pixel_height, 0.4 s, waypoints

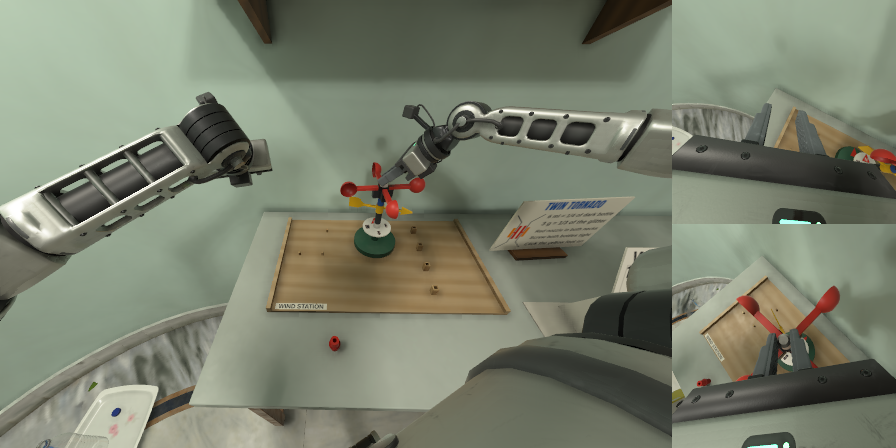R 124 298 488, -55 76 33, 51 0 86, 18. L -193 247 435, -21 65 74, 96 0 27, 35. Base. Head -26 43. Camera 547, 0 68 73, 100 0 0

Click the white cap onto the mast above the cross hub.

R384179244499500500513 L246170300500500500500 B500500500
